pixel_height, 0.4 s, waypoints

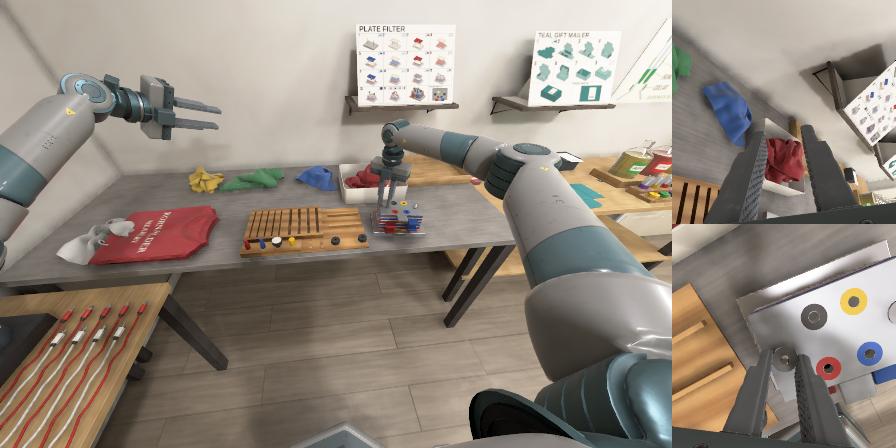R 184 497 691, 0 100 0, 86 0 -52, 23. L -354 196 693, 52 35 78, 44 -89 11, 34. Base. Head -18 41. Camera 612, 0 66 75, 100 0 0

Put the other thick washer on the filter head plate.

R383204105500500500498 L213117416 B500500500
